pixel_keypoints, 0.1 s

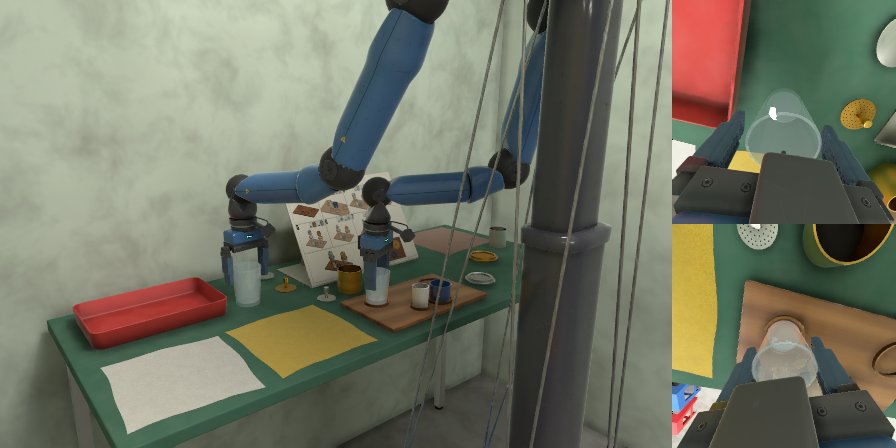R 102 140 1335, 1 97 26, 47 -23 85, 66. L -231 130 1377, 2 97 26, 74 -19 65, 94. Base. Camera 552, -1 -97 -26

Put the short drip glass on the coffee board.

R540515501533592503545577499 L408507500 B500500500
